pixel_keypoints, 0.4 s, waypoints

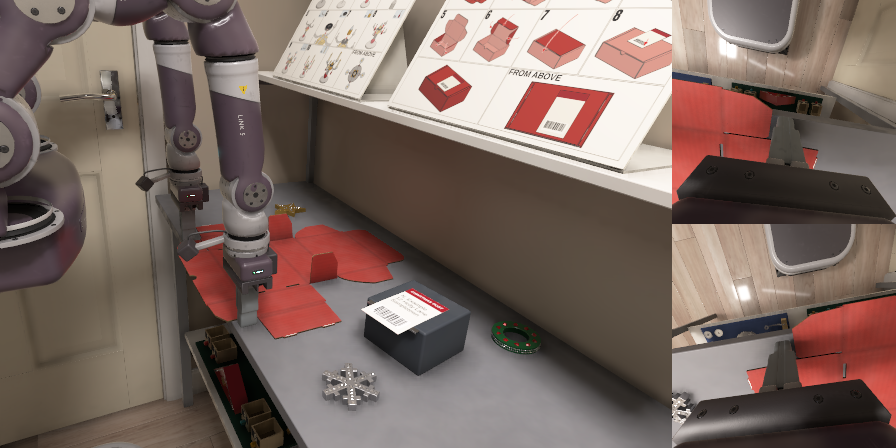R -146 153 780, -6 93 37, -49 -36 79, 0. L -334 23 1070, -7 93 37, -48 -36 80, 0. Base. Camera 454, 7 -93 -37

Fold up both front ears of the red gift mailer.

R406538506410641506406632506 L349441491350514491352519491 B500500500
